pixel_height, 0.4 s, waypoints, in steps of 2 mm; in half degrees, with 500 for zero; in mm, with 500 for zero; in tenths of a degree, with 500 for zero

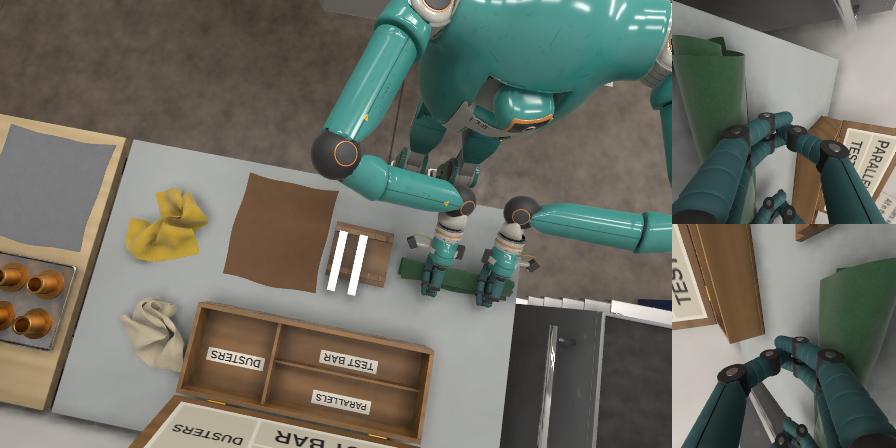R 228 914 -8, -16 57 -80, 13 82 56, 0, tips 0 0 143, 12 -2 144, -12 -1 144. L 359 912 -33, -17 56 -81, -12 -83 -55, 0, tips 0 -1 143, 12 1 144, -12 2 144. Base. Camera 1804, 0 99 17, 100 0 0

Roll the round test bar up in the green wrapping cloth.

R427297444498501501500t500519487i500486491m500486491 L483308445497499500500t500481487i500514491m500512493 B500500500
